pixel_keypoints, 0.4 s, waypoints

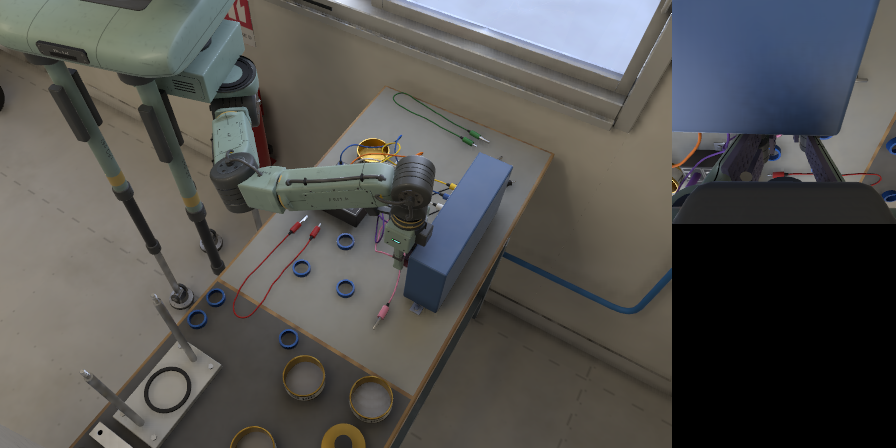R 134 69 1126, 2 57 82, -52 71 -47, 14. Base. Camera 1963, -3 -57 -82

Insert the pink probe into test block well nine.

R569497495569534498558559492 B500500500
